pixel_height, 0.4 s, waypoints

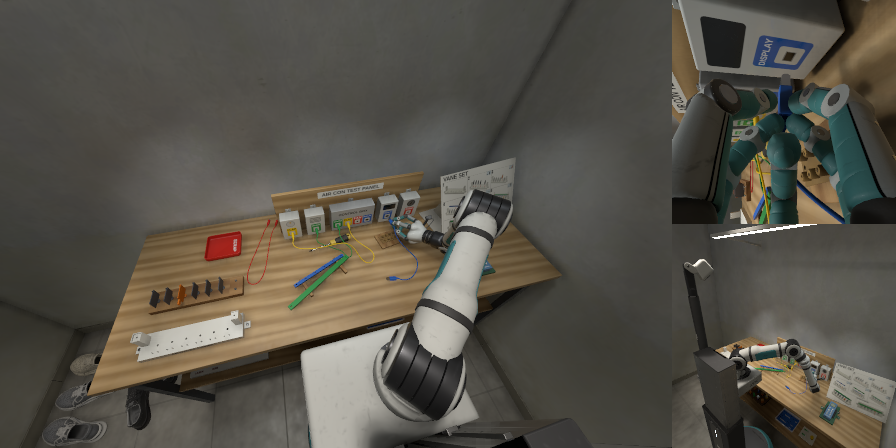R 269 813 706, -71 27 65, -30 72 -63, 19, tips 0 -23 147, 19 -7 147, 7 6 144, 12 -17 94, -6 -4 143. Base. Head -14 49. Camera 878, 0 75 66, 100 0 0

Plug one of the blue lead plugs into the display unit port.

R393223063500501504497t500500500i500500500m488491490r500500500l512507490 E500500
